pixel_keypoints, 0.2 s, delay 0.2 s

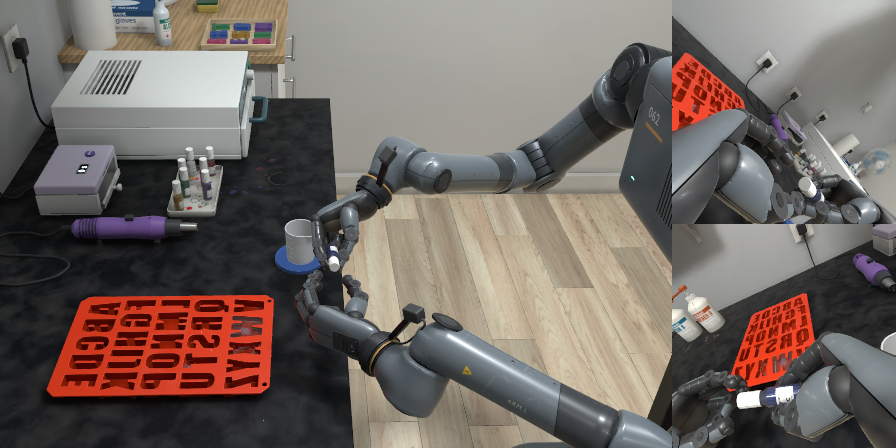R -6 64 1155, -5 90 -43, -97 6 23, 0, tips 16 38 123, 24 53 124, 6 44 66, -13 42 58. L -5 90 1093, -4 -56 83, 100 -1 4, 29, tips 17 -24 123, 26 -69 125, 6 -70 124, -13 -40 66. Camera 808, 2 -82 -57

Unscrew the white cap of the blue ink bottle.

R499460500t501504499i500496499m500500501r500500501 L497647499510576504482576505t500500500i500500500m500501500r500500500
